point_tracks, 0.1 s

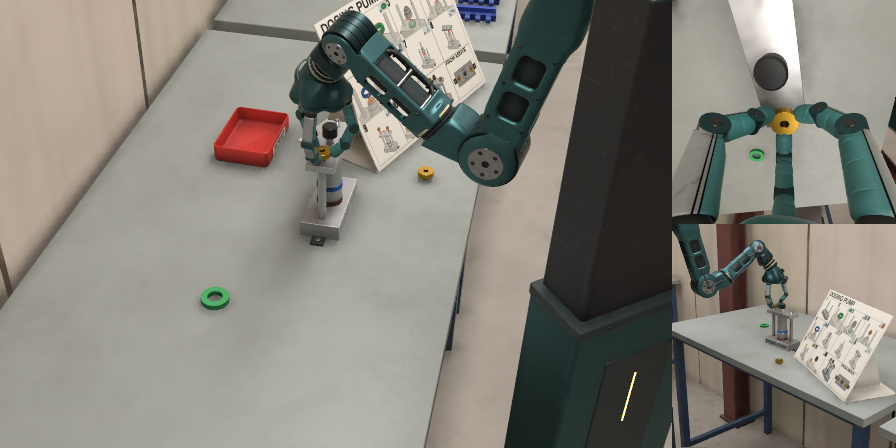R -24 -123 1618, -1 79 62, 59 50 -63, 23, tips 0 -20 152, 18 10 152, -17 10 152. Base. Camera 1075, 1 -79 -62
0: (320.4, 84.7, 1.544)
1: (313.1, 142.5, 1.632)
2: (328.4, 154.4, 1.604)
3: (0.000, -0.020, 0.152)
4: (0.018, 0.010, 0.152)
5: (-0.017, 0.010, 0.152)
base: (0.000, 0.000, 0.000)

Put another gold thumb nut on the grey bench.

0: (320.9, 82.9, 1.542)
1: (315.1, 143.4, 1.624)
2: (327.3, 150.1, 1.609)
3: (0.000, -0.002, 0.143)
4: (-0.005, -0.003, 0.138)
5: (0.005, -0.003, 0.138)
